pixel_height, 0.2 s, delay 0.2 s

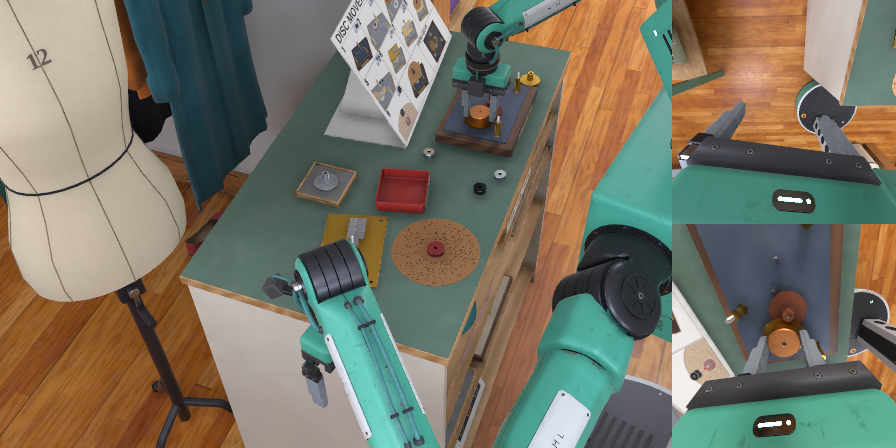R 210 1151 1360, 1 100 0, 92 -1 -40, 45. L -73 985 633, 0 100 0, 57 0 82, 110. Base. Camera 1209, -6 73 68, 100 9 0

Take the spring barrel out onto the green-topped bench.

R479103081500500500490 L344365224500500500500 B500500500
